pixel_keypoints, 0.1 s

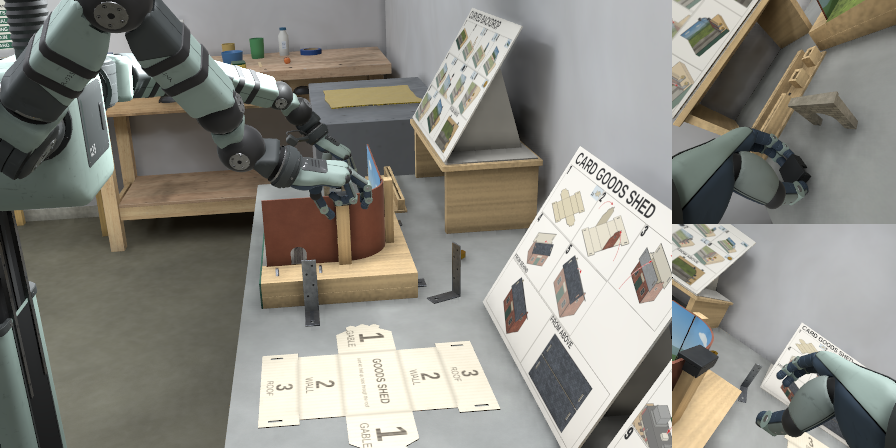R 17 -28 1216, 39 71 59, 92 -35 -18, 44, tips 13 11 105, 20 67 106, 5 67 105, -8 33 55. L 6 -108 1927, 5 93 35, -98 -3 22, 28, tips 13 -18 105, 20 -59 105, 5 -58 106, -8 -33 55. Base. Camera 590, -5 -94 -35

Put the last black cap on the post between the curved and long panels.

R479386500490484500529461500t500500500i500500500m500499500r500500500 L499366500495434499508435501t499498500i500502500m500502499r500500500 B500500500
